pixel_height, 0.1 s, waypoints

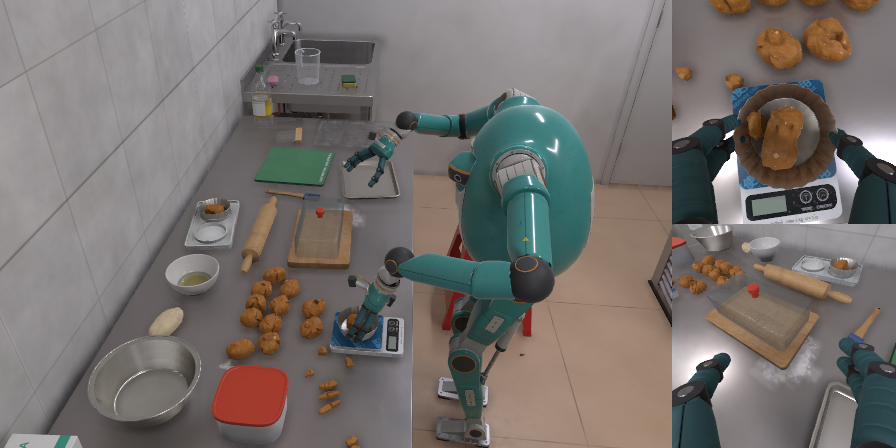R 76 926 1652, -67 62 -42, -53 1 85, 120, tips 0 -69 146, 12 68 147, -12 68 147. L 54 1023 1055, -38 92 11, 28 0 96, 95, tips 0 59 145, 12 -55 147, -12 -52 147. Base. Camera 1078, 0 56 83, 100 1 0

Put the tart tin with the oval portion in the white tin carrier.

R359173152500500500501t500500500i500500500m500499500 L360312087500500500485t500488501i500511500m500509500 B500500500
